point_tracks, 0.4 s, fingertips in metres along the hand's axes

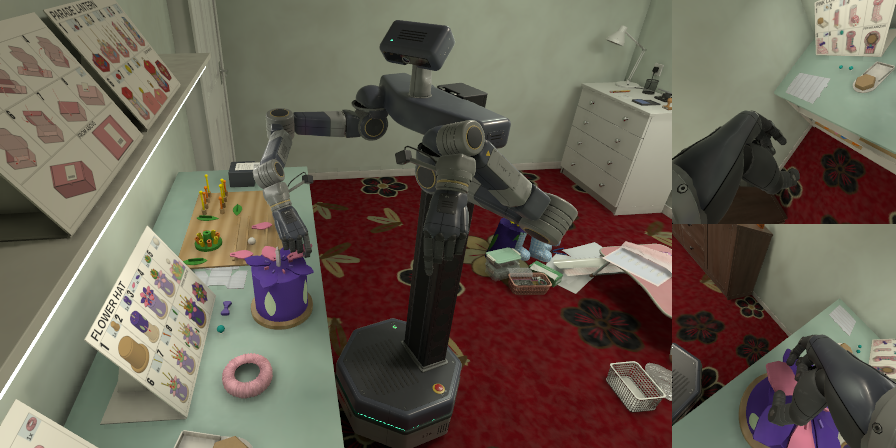R -99 80 1260, 9 82 57, 48 47 -74, 26, tips 17 19 107, 16 75 108, 6 44 65, -10 42 57, -22 42 52. L 185 70 861, -1 85 53, 31 -50 81, 26, tips 15 -18 125, 15 -75 126, 6 -44 74, -10 -40 66, -22 -39 60. Base. Camera 1730, 0 -85 -53
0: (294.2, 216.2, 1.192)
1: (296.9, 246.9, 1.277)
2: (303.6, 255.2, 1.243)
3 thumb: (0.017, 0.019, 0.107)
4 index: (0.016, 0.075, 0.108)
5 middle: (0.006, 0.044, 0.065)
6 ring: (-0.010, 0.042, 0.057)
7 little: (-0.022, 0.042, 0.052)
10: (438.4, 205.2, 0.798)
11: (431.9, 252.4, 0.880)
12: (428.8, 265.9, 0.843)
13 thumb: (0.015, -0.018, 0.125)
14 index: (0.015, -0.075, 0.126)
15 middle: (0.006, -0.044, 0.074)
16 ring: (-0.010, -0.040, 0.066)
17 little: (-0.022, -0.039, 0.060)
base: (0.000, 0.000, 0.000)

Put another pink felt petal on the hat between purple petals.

0: (295.0, 216.3, 1.195)
1: (297.5, 249.0, 1.273)
2: (302.1, 254.4, 1.250)
3 thumb: (0.016, 0.023, 0.106)
4 index: (0.017, 0.071, 0.106)
6 ring: (-0.010, 0.041, 0.058)
7 little: (-0.021, 0.041, 0.052)
10: (438.3, 204.6, 0.798)
11: (431.8, 251.8, 0.880)
12: (428.7, 265.4, 0.843)
14 index: (0.015, -0.075, 0.125)
